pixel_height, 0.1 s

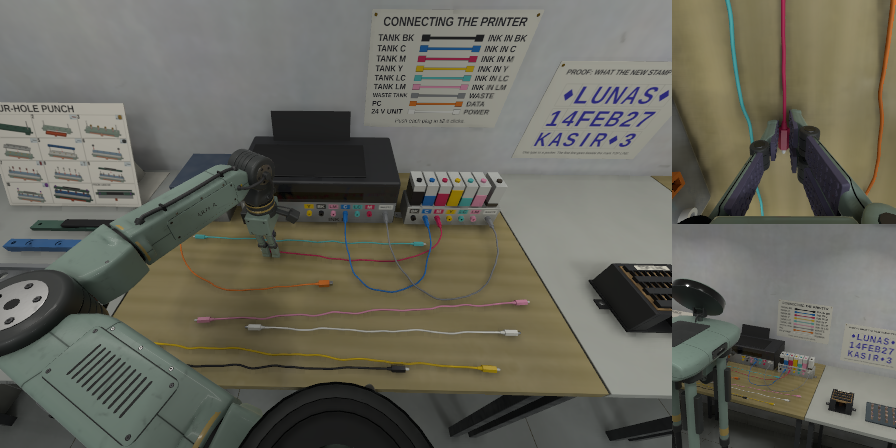R -169 551 460, 0 100 0, -11 0 -99, 11. Base. Head 0 45. Camera 569, 0 71 71, 100 0 0

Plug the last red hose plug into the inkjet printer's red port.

R270243032500503500489 B500500500
